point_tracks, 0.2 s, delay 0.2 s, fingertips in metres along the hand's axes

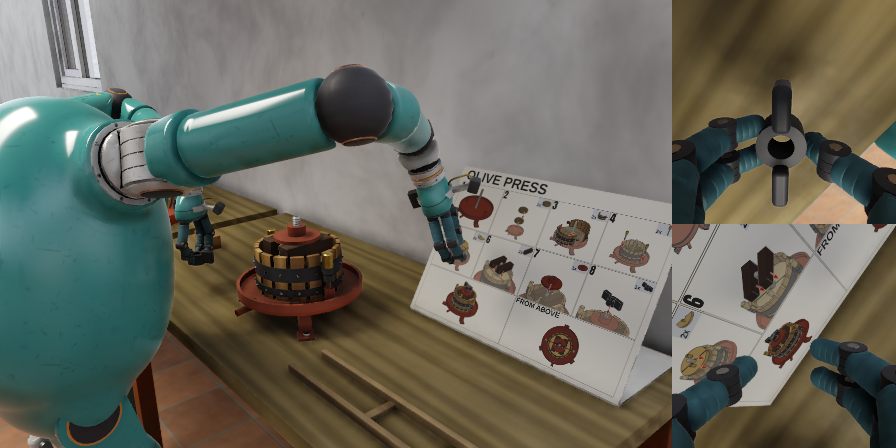R 222 42 1063, 41 82 41, -26 53 -80, 37, tips 0 -28 145, 12 26 147, -12 27 147. L -322 72 1327, 3 95 30, -34 29 -89, 23, tips 0 20 145, 12 -21 146, -12 -19 146. Base. Camera 1338, -3 -95 -30
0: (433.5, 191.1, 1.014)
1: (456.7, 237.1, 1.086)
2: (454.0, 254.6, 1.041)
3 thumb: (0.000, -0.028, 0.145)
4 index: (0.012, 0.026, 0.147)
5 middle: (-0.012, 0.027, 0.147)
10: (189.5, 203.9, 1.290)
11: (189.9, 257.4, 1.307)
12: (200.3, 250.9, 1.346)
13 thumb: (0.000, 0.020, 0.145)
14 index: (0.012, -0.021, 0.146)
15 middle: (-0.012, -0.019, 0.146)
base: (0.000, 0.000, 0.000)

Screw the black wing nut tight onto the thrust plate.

0: (433.4, 191.1, 1.014)
1: (456.7, 237.0, 1.087)
2: (453.9, 254.5, 1.041)
3 thumb: (0.000, -0.027, 0.146)
4 index: (0.012, 0.025, 0.147)
10: (208.4, 180.3, 1.255)
11: (212.3, 234.5, 1.278)
12: (215.4, 230.5, 1.305)
13 thumb: (0.000, -0.010, 0.129)
14 index: (0.012, 0.006, 0.135)
15 middle: (-0.012, 0.003, 0.136)
